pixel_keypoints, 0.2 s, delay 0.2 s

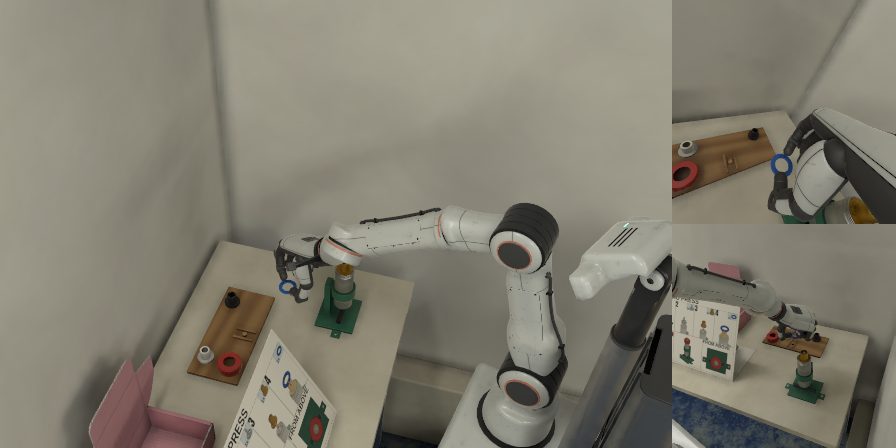R -115 152 1875, -22 75 62, -45 -64 62, 20, tips 24 37 154, 25 93 157, 9 63 92, -14 60 81, -31 59 74. Base. Camera 1593, 3 -71 -71

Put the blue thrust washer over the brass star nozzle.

R494503489485565491480555486t501504499i501496499m500499500r500500500l501500500 B500500500
